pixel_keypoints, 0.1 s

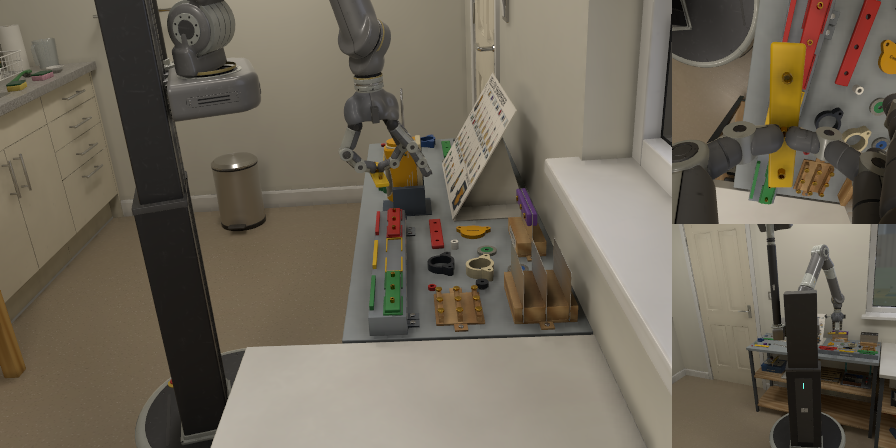R 88 -114 1478, 12 91 40, 99 -14 4, 1, tips 0 -13 158, 30 99 175, 0 11 160, -30 99 175. Base. Camera 1457, -10 -91 -39

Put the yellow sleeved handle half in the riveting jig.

R533373494535455494542453493t500519486i500500500m500469476r500500500
